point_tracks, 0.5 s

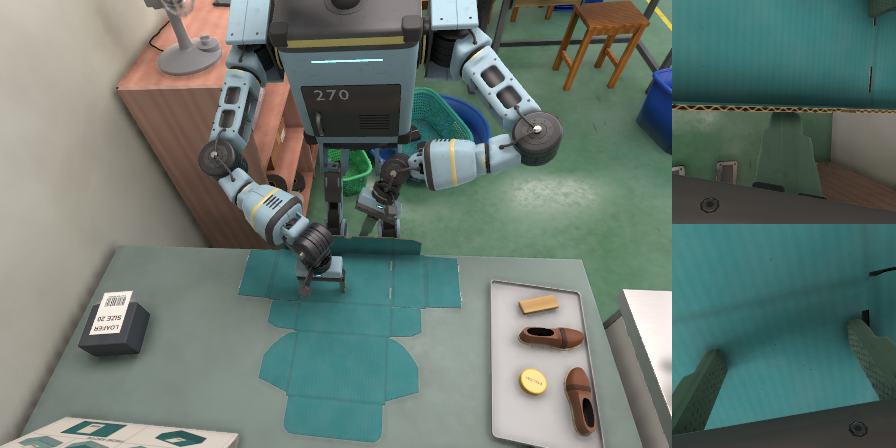R -32 169 1045, 9 61 79, -99 -2 13, 90. L 75 29 1068, -37 79 49, -92 -39 -7, 0. Base. Camera 1280, -9 -61 -79
0: (317.4, 262.5, 0.950)
1: (343.7, 287.2, 1.037)
2: (302.9, 285.3, 1.052)
10: (381.3, 197.5, 1.009)
11: (359.2, 232.4, 1.067)
12: (365.9, 235.2, 1.068)
base: (0.000, 0.000, 0.000)

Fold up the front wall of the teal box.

0: (317.7, 265.2, 0.963)
1: (343.8, 288.8, 1.051)
2: (303.5, 287.5, 1.065)
10: (383.2, 230.1, 0.976)
11: (358.6, 256.6, 1.053)
12: (365.4, 259.2, 1.057)
